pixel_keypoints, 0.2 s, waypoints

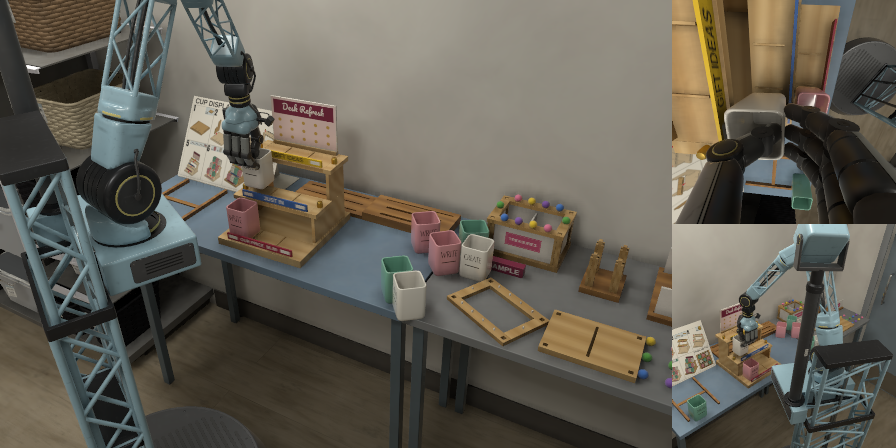R -256 -190 1803, 6 83 56, -48 51 -71, 0, tips 0 -13 175, 30 8 178, 0 9 177, -30 9 177. Base. Camera 1020, -3 -85 -52

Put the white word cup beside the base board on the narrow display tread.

R408349503417401504411408501t500524487i500487494m500489495r500488494 B500500501
